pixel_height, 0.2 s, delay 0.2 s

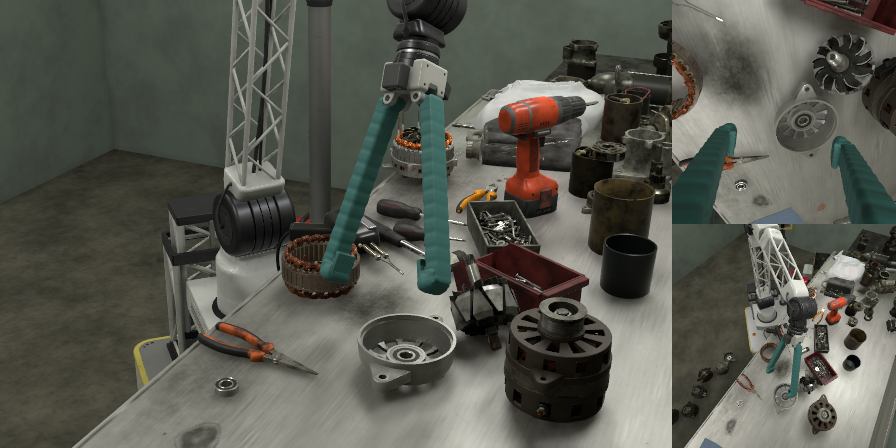R 66 606 1186, -16 85 -50, 72 -25 -65, 156. Camera 715, 0 41 91, 100 0 0

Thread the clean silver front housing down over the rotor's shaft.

R393278109499464534500
